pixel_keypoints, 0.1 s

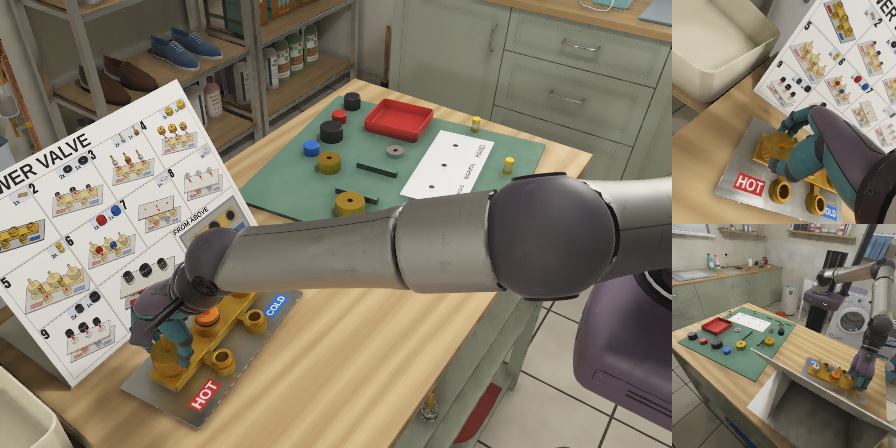R -231 174 817, 1 78 63, -85 -32 41, 39, tips 18 19 124, 25 74 125, 7 73 125, -10 41 57, -22 41 51. Base. Camera 1577, 0 -77 -64

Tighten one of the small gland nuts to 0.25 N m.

R317595497339701496329668502t502536488i497481495m499482493r500500500l500500500 B500500500
